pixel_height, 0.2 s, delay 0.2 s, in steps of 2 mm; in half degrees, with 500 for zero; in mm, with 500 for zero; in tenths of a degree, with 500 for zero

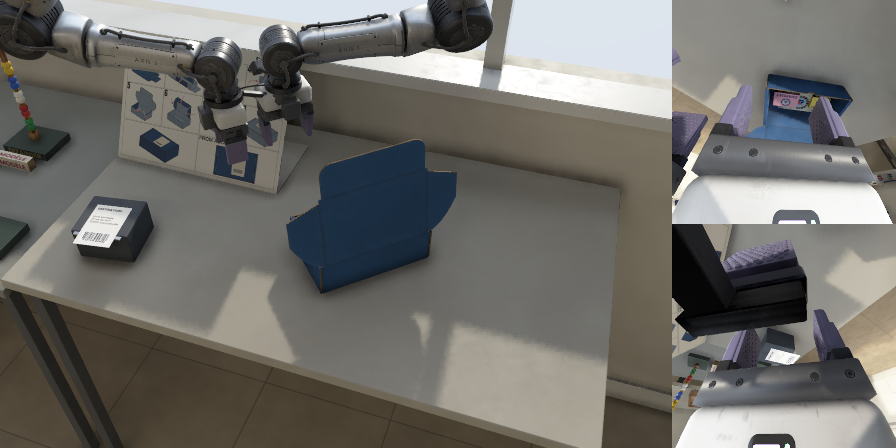R -214 770 1036, 0 100 0, 40 0 -92, 66. L -110 771 1081, 0 100 0, 92 0 39, 71. Base. Camera 1778, -1 69 73, 100 2 0

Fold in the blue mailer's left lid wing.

R230144504 L310127507497522499469 B500500500
